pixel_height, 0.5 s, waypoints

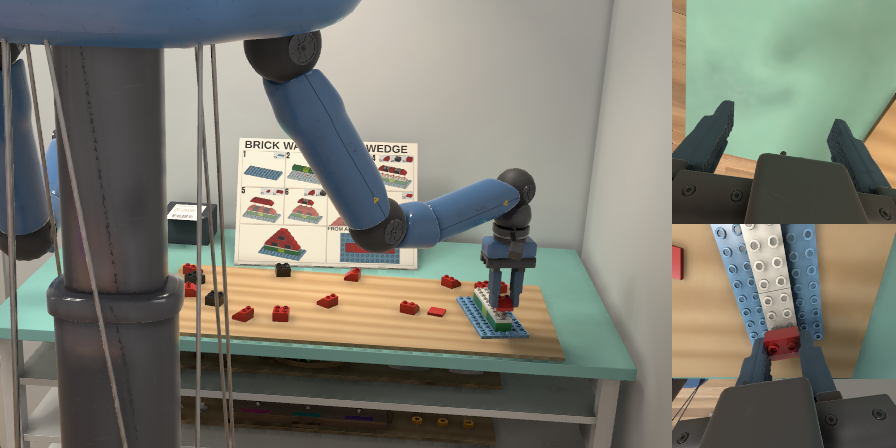R 351 689 1677, 0 100 0, 99 0 13, 30. L -498 654 1797, 0 100 0, 100 0 4, 94. Base. Camera 767, 1 31 95, 100 -4 0

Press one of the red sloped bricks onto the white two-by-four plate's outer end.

R502303068500500500470 L078245112 B500500500
